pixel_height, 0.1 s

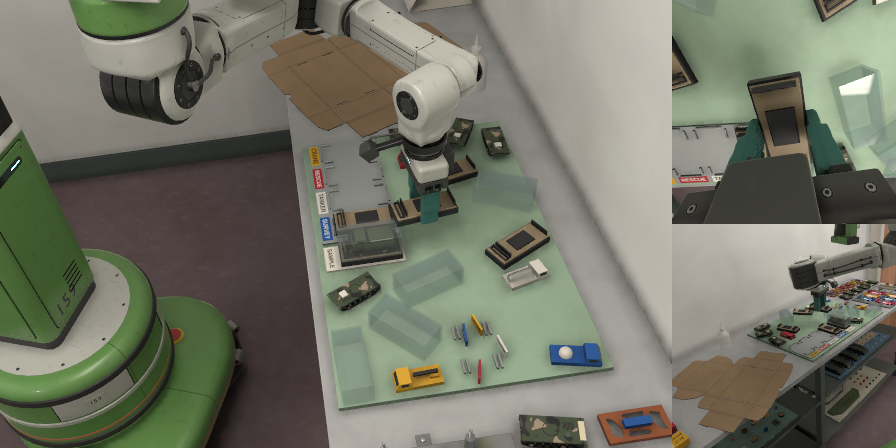R 84 837 862, 1 100 0, 25 0 -97, 47. Base. Camera 935, -6 71 70, 100 8 0

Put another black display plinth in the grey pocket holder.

R395187097500505501491 B500500500
